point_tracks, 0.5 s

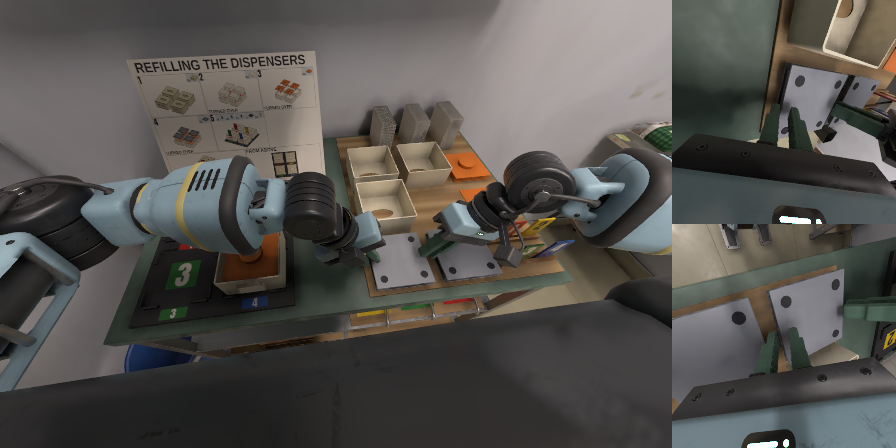R 194 57 465, -43 56 71, -89 -15 -42, 16. L 70 71 457, 50 45 74, 86 -38 -35, 14. Base. Head -8 55. Camera 1303, 0 -57 -82
0: (479.4, 216.8, 0.380)
1: (434.5, 251.3, 0.473)
2: (422.0, 249.6, 0.458)
10: (340.9, 233.1, 0.368)
11: (376.7, 254.9, 0.451)
12: (361.7, 260.3, 0.462)
base: (0.000, 0.000, 0.000)
head: (-0.138, 0.958)

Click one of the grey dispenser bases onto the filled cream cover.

0: (473.2, 219.0, 0.384)
1: (429.7, 252.7, 0.477)
2: (417.2, 251.1, 0.461)
10: (345.6, 234.4, 0.373)
11: (380.2, 255.6, 0.456)
12: (365.3, 260.9, 0.467)
